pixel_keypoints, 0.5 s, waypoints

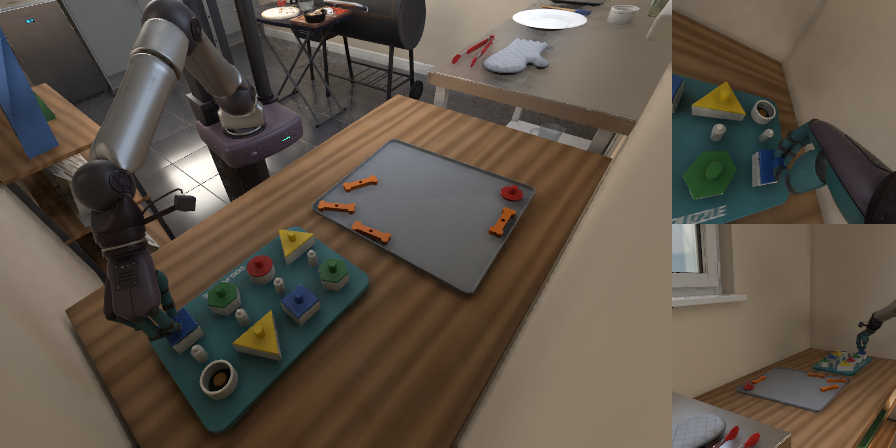R -278 162 547, 7 69 72, 25 69 -68, 7, tips 15 35 124, 24 59 125, 7 55 124, -10 43 56, -22 42 51. Base. Camera 564, -7 -69 -72

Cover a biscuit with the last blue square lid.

R302588516339639510337654518t503510497i498491497m500500500r500500500l500500500 B500500500
